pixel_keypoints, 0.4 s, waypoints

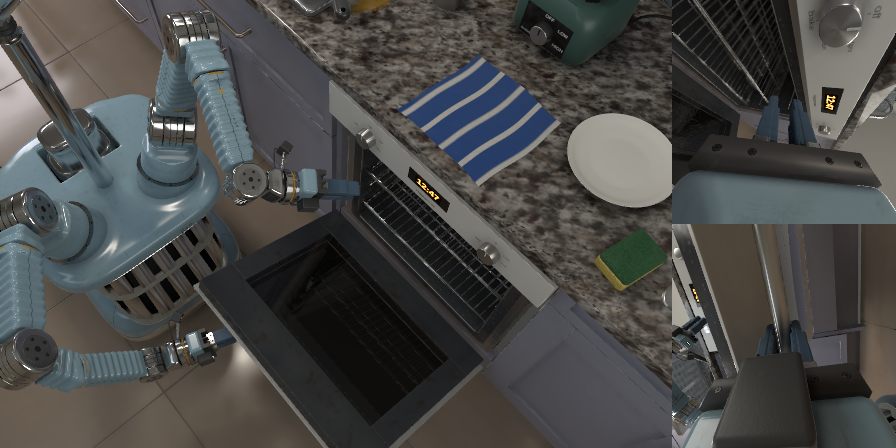R -236 264 1499, 93 -32 17, -1 45 89, 22. L 29 -68 1249, 90 3 44, 43 -25 -87, 19. Camera 1851, 0 -45 -89

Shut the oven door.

R363648440413621452413625439 L453402443516411440506412448
